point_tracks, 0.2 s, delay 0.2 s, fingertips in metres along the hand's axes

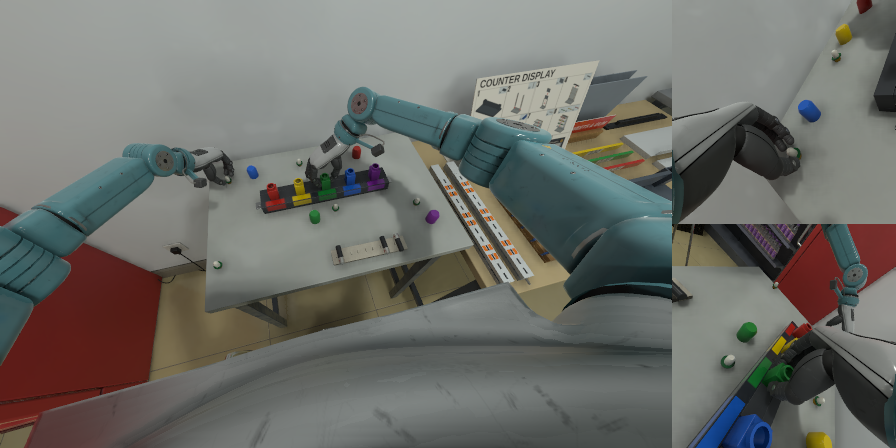R -31 -124 640, -3 49 87, -95 26 -18, 21, tips 15 28 124, 21 64 125, 4 64 125. L -338 -144 685, 3 40 92, -27 88 -38, 19, tips 15 -29 124, 24 -63 125, 6 -63 125. Base. Camera 551, 0 -50 -87
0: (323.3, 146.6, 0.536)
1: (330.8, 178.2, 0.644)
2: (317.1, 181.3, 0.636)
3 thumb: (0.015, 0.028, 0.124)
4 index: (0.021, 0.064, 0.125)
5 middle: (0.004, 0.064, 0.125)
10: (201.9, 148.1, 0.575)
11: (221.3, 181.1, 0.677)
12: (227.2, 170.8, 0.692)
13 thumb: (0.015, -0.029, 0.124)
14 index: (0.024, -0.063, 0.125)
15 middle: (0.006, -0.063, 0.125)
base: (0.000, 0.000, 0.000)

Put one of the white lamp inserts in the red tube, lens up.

0: (323.3, 146.8, 0.536)
1: (328.3, 178.8, 0.643)
2: (319.7, 180.8, 0.638)
3 thumb: (0.016, 0.042, 0.120)
4 index: (0.021, 0.056, 0.122)
5 middle: (0.004, 0.058, 0.123)
10: (202.8, 149.3, 0.578)
11: (222.8, 180.4, 0.682)
12: (227.0, 173.1, 0.693)
13 thumb: (0.015, -0.033, 0.124)
14 index: (0.024, -0.057, 0.125)
15 middle: (0.006, -0.057, 0.125)
